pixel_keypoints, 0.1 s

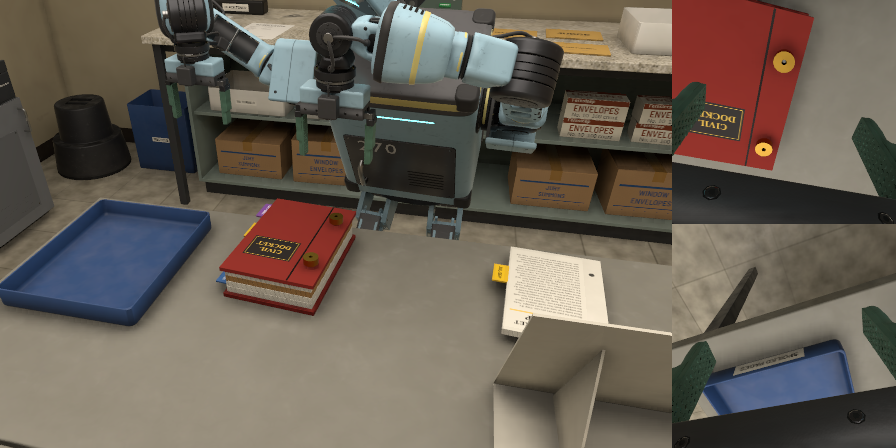R -290 -236 1188, 1 85 53, 95 16 -27, 110. L -1 -129 983, 1 85 53, 95 16 -27, 110. Base. Camera 632, -1 -85 -53

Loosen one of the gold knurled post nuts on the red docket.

R357252502339331502390342499 L498293500 B500500500
